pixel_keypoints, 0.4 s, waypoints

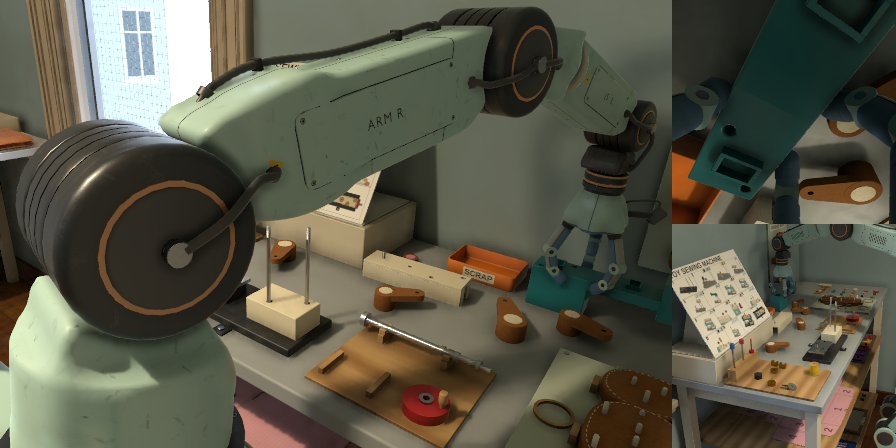R 400 86 846, -5 93 37, -58 27 -77, 56, tips 0 -44 147, 26 18 145, -26 18 145. Base. Camera 435, 5 -93 -37

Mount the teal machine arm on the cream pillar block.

R762456491749552485740571499t500523494i497484496m501484497 B500500500
